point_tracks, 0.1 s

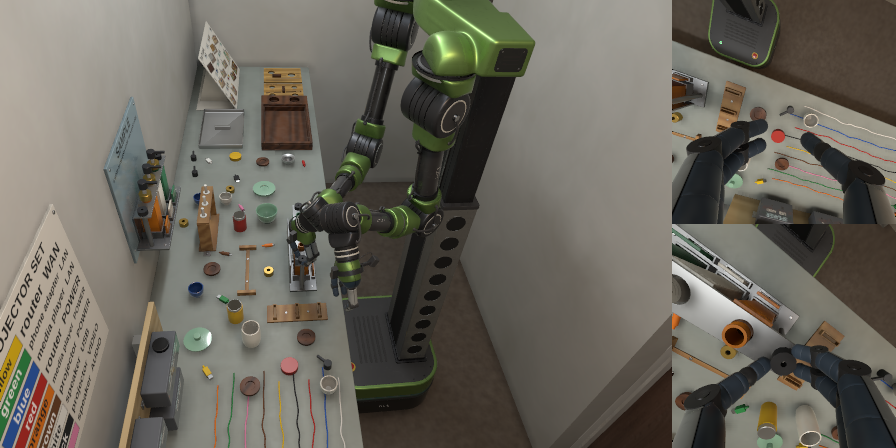R -104 105 1523, -4 74 67, 73 48 -48, 22, tips 0 -22 143, 12 17 146, -12 16 146. L 21 193 1266, -7 72 69, 36 66 -65, 36, tips 0 27 145, 12 -26 147, -12 -26 147. Base. Camera 1288, 7 -72 -69
0: (301.3, 228.5, 1.443)
1: (297.0, 253.4, 1.534)
2: (306.4, 260.2, 1.513)
3: (0.000, -0.022, 0.143)
4: (0.012, 0.017, 0.146)
5: (-0.012, 0.016, 0.146)
10: (347.1, 267.2, 1.183)
11: (347.3, 306.0, 1.247)
12: (339.2, 289.5, 1.284)
13: (0.000, 0.027, 0.145)
14: (0.012, -0.026, 0.147)
15: (-0.012, -0.026, 0.147)
base: (0.000, 0.000, 0.000)

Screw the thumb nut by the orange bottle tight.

0: (300.5, 228.7, 1.442)
1: (294.6, 255.6, 1.526)
2: (308.3, 257.2, 1.522)
3: (0.000, -0.023, 0.143)
4: (0.012, 0.017, 0.145)
5: (-0.012, 0.017, 0.146)
10: (347.1, 266.7, 1.183)
11: (347.3, 305.6, 1.248)
12: (339.2, 289.1, 1.284)
15: (-0.012, -0.026, 0.146)
